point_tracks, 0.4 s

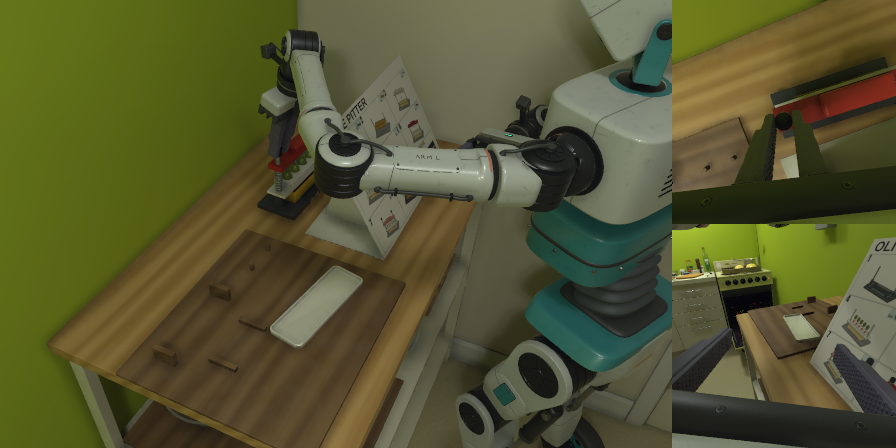R 270 -89 1249, -72 55 -43, -66 -32 68, 128. L -124 -163 1299, -24 62 75, 62 -50 61, 20. Base. Camera 885, 2 -77 -64
0: (499.9, 151.1, 1.300)
1: (495.2, 190.0, 1.198)
2: (437.6, 170.7, 1.300)
10: (287.4, 104.6, 1.209)
11: (283.8, 143.4, 1.311)
12: (271.2, 151.3, 1.287)
base: (0.000, 0.000, 0.000)

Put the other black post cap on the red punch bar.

0: (499.9, 151.1, 1.300)
1: (495.1, 190.0, 1.198)
2: (437.6, 170.7, 1.300)
10: (287.5, 108.7, 1.215)
11: (282.5, 147.9, 1.315)
12: (272.8, 154.0, 1.296)
